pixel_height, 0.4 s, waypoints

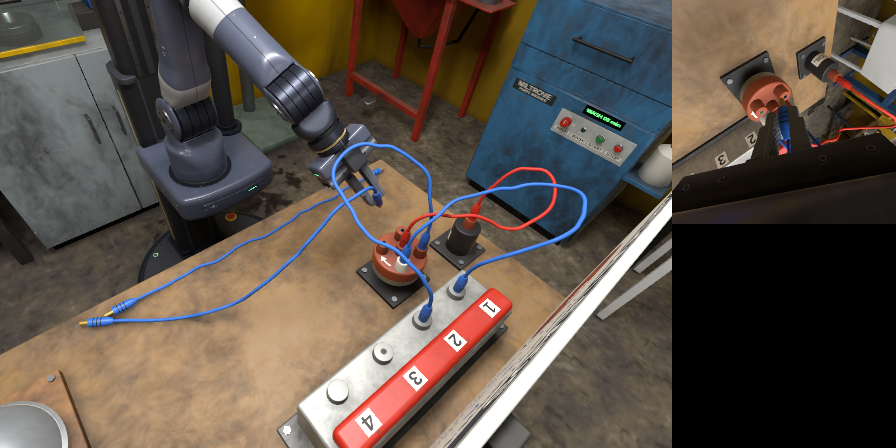R 102 484 508, 64 75 -16, 65 -42 63, 14. Base. Camera 661, 5 74 67, 100 -7 0

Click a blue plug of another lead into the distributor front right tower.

R375208173475482517486 B500500500
